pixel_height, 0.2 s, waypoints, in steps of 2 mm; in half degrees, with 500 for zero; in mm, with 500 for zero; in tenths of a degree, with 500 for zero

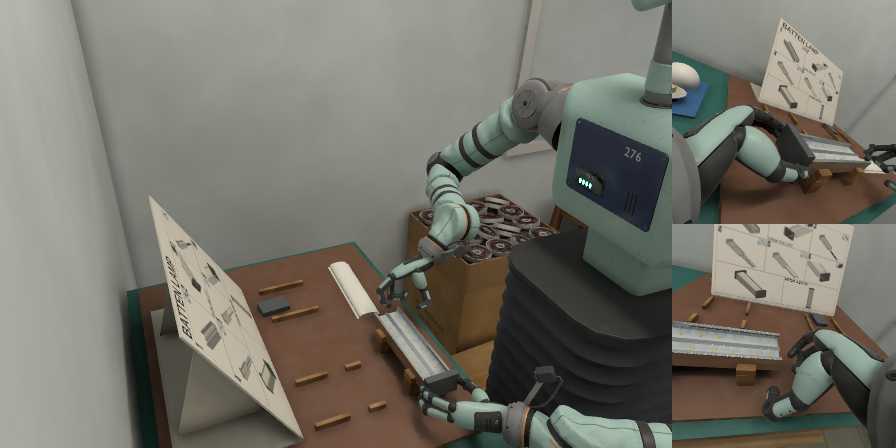R 133 659 820, -4 87 -49, -100 0 8, 31, tips 13 10 91, 13 70 91, 5 37 62. L 174 656 618, -37 25 90, 93 2 37, 54, tips 14 -7 104, 17 -73 105, 4 -73 105. Base. Camera 1532, 0 49 87, 100 0 0

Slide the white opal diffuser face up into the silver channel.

R395295442500500500501t500500500i500500501m500500498 L442385438500499500485t502468494i500520498m499511499 B500500500
